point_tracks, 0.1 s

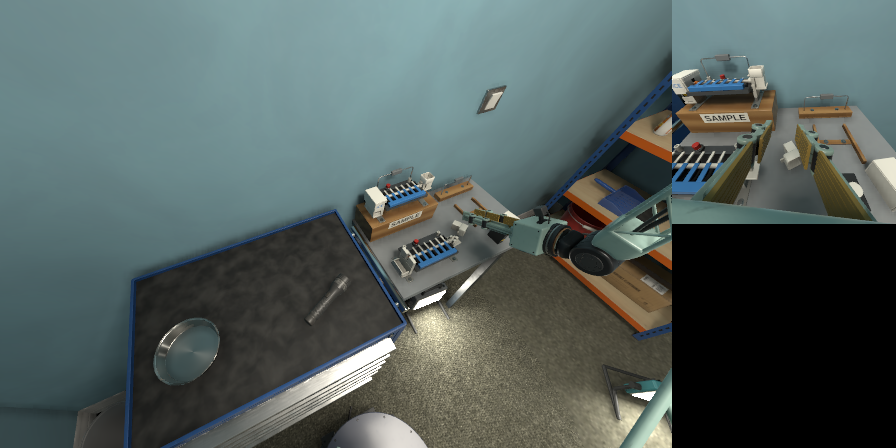R 496 -30 903, -41 -29 86, 91 -18 38, 47. Camera 819, 0 -62 -78
0: (507.9, 224.8, 0.799)
1: (467.5, 216.3, 0.890)
2: (480.7, 213.2, 0.915)

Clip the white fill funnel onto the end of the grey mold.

0: (512.5, 222.5, 0.821)
1: (470.4, 218.2, 0.902)
2: (480.7, 211.1, 0.932)
